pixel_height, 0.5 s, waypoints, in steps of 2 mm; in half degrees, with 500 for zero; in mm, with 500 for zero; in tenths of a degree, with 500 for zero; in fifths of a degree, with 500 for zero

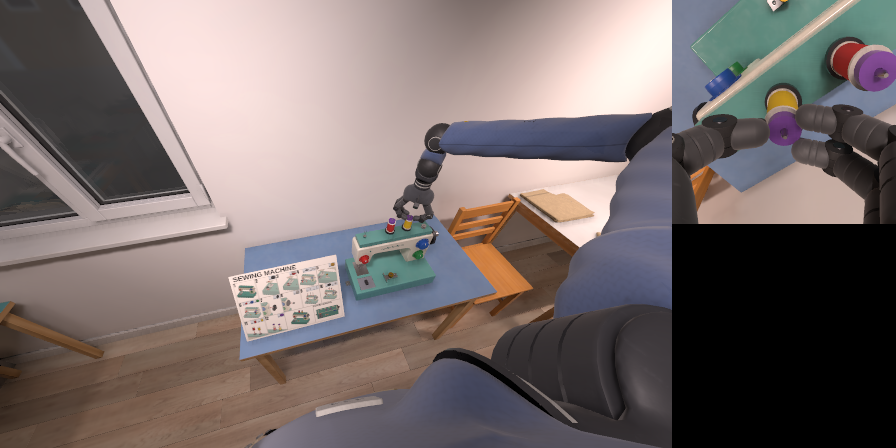R 312 663 692, -1 100 7, -90 -4 43, 18, tips 0 -23 159, 15 18 160, -15 17 160. Base. Head -20 45. Camera 1745, 0 71 70, 100 0 0

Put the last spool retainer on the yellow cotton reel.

R412209565500500500515t500494500i500509500m500509500 B500501500
